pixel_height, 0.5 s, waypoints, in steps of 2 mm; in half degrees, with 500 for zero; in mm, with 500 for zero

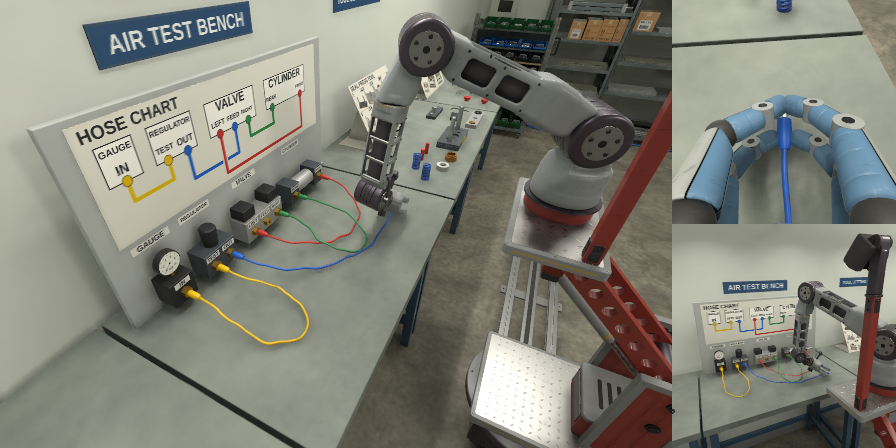R 204 667 1000, 42 59 69, 86 0 -52, 0, tips 19 -3 145, 18 6 146, -18 13 145, -18 -12 145. Camera 1556, 0 60 80, 100 0 0

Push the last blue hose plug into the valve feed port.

R381196465492468501500t500524483i500465474m500465479r500535478
